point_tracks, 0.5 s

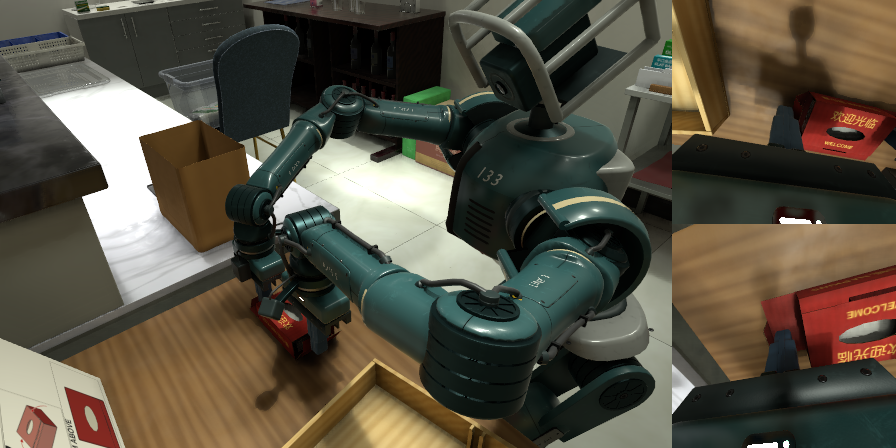R -131 143 880, 5 83 55, 59 42 -69, 0. L -27 188 741, 4 85 52, -61 -40 69, 0. Base. Camera 600, -6 -84 -54
0: (255.9, 248.2, 0.814)
1: (262.3, 297.2, 0.887)
2: (267.5, 302.9, 0.873)
10: (313.1, 282.9, 0.678)
11: (314.4, 339.3, 0.748)
12: (321.8, 346.6, 0.734)
base: (0.000, 0.000, 0.000)

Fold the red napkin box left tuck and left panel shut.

0: (256.4, 251.6, 0.817)
1: (263.2, 300.1, 0.890)
2: (268.4, 305.9, 0.876)
10: (312.2, 294.6, 0.694)
11: (313.2, 348.6, 0.764)
12: (320.5, 356.0, 0.750)
